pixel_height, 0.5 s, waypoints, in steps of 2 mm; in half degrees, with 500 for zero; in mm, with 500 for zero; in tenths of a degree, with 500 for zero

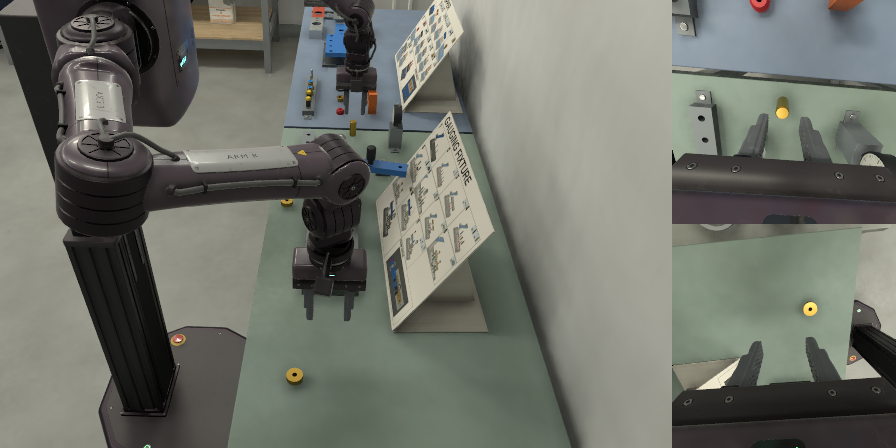R 6 711 633, 0 100 0, -100 0 2, 50. L 75 808 1492, 0 100 0, 100 0 -2, 36. Base. Camera 1754, 2 64 77, 100 -3 0

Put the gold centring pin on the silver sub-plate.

R328310522500500500500 L352121452 B501500500
